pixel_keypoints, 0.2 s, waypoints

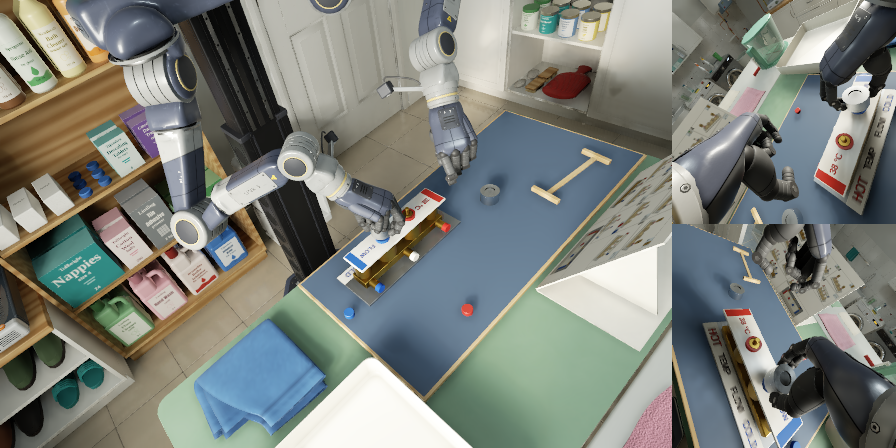R 91 6 871, 22 66 71, 95 1 -31, 36, tips 15 20 124, 24 71 125, 6 71 126, -10 43 56, -22 42 51. L 223 -102 853, 22 67 71, -10 -71 70, 25, tips 16 -19 107, 16 -74 108, 6 -44 74, -10 -40 66, -21 -39 59. Base. Camera 780, -22 -66 -71

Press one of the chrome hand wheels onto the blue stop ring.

R534444507534507503553506509t502528492i498486496m500486494r500500500l500500500 L606350500605413502612435497t500500500i500500500m500500500r500500500l500500500 B500500500
